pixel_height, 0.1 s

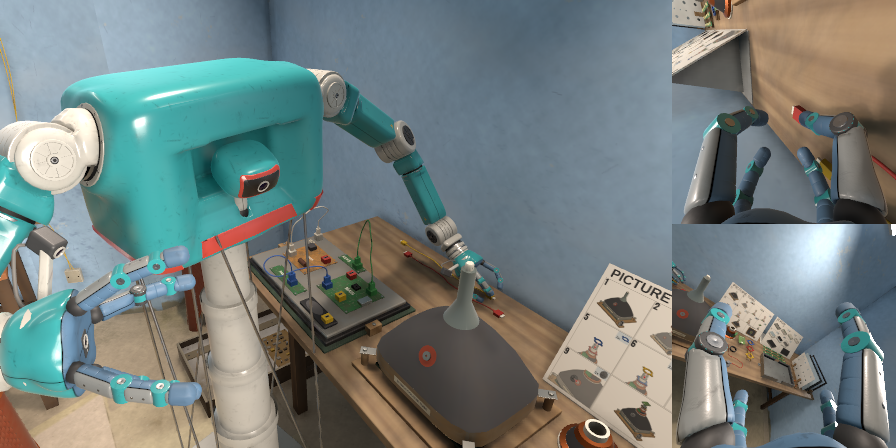R -133 263 304, 96 7 27, 27 -1 -96, 126, tips 0 -73 123, 72 0 123, 0 72 123, -72 0 123. L 418 749 1015, 55 56 -62, -79 58 -18, 47, tips 0 30 123, 31 0 123, 0 -30 123, -30 0 123. Base. Camera 801, 0 47 88, 100 0 0

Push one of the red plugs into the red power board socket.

R181329537 L491294046499499500499t500499501i499500500m500501500r501500500 B500500500
